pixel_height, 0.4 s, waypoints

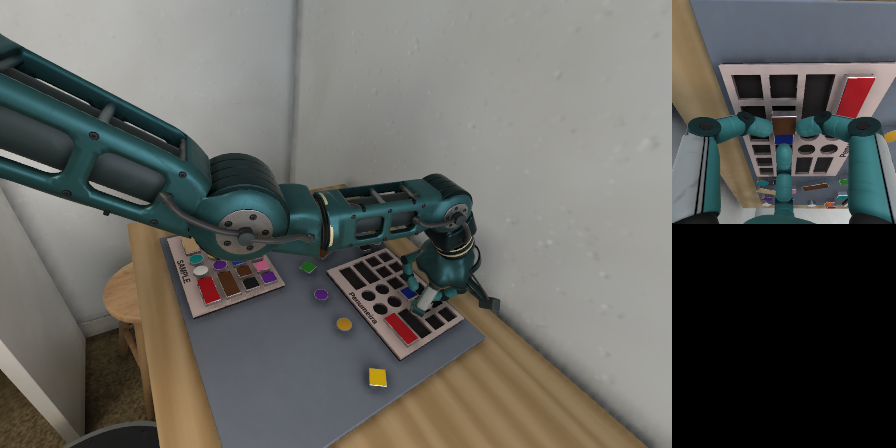R 214 441 408, -11 98 16, -99 -10 -7, 28, tips 0 -23 137, 21 12 137, -17 10 135. Base. Camera 476, 7 58 81, 99 -12 0

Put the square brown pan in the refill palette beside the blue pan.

R417298031500500500486t500503499i495497498m500500500 B500500500
